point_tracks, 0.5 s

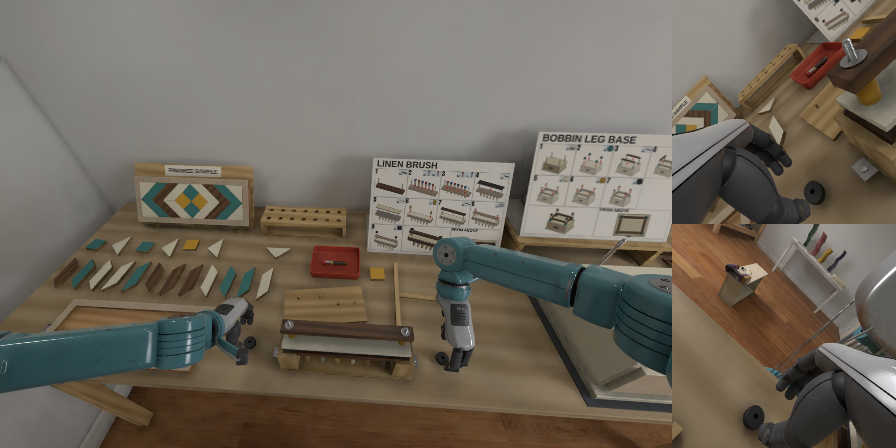R 248 274 585, 0 74 67, -7 67 -74, 42, tips 15 19 124, 21 75 126, 4 75 125. L -213 248 610, 0 74 68, -6 68 -74, 42, tips 15 -18 125, 21 -75 125, 4 -75 125. Base. Camera 1424, 0 -74 -67
0: (465.5, 320.5, 0.504)
1: (444.1, 333.6, 0.608)
2: (451.0, 362.1, 0.562)
3: (0.015, 0.019, 0.124)
4: (0.021, 0.075, 0.126)
5: (0.004, 0.075, 0.125)
10: (227.8, 303.2, 0.529)
11: (237.8, 344.6, 0.587)
12: (246.3, 318.4, 0.632)
13: (0.015, -0.018, 0.125)
14: (0.021, -0.075, 0.125)
15: (0.004, -0.075, 0.125)
base: (0.000, 0.000, 0.000)

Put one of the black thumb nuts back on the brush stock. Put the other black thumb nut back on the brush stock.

0: (462.6, 325.7, 0.518)
1: (442.0, 337.4, 0.621)
2: (448.6, 365.7, 0.576)
3: (0.015, 0.018, 0.124)
10: (231.8, 308.4, 0.544)
11: (241.2, 348.4, 0.602)
12: (249.3, 322.2, 0.648)
14: (0.021, -0.076, 0.125)
15: (0.004, -0.076, 0.125)
